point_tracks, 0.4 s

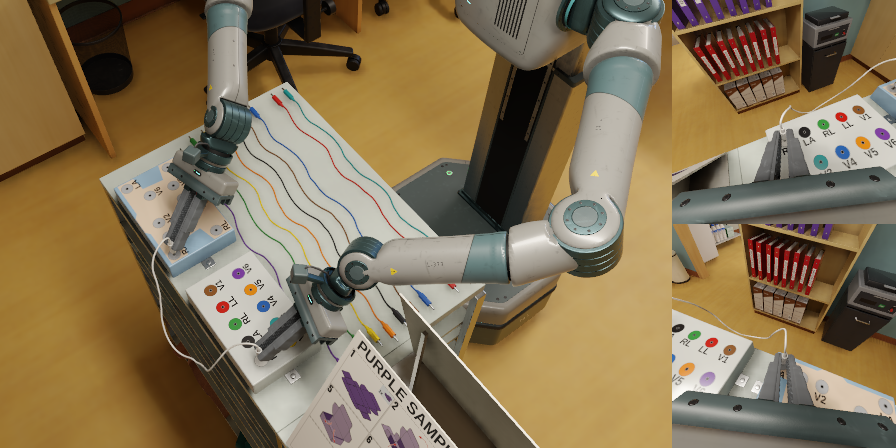R -311 33 1378, -44 85 28, -78 -52 35, 10. L -125 220 1252, -65 61 45, -37 -77 52, 11. Base. Camera 1241, 0 -56 -83
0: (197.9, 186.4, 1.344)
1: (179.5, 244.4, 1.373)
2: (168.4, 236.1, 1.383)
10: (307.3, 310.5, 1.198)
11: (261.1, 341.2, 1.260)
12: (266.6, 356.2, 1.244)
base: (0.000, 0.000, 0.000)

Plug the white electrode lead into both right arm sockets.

0: (198.3, 187.4, 1.348)
1: (178.1, 243.9, 1.378)
2: (170.7, 238.3, 1.385)
10: (307.5, 311.8, 1.203)
11: (262.4, 344.7, 1.262)
12: (266.0, 354.5, 1.251)
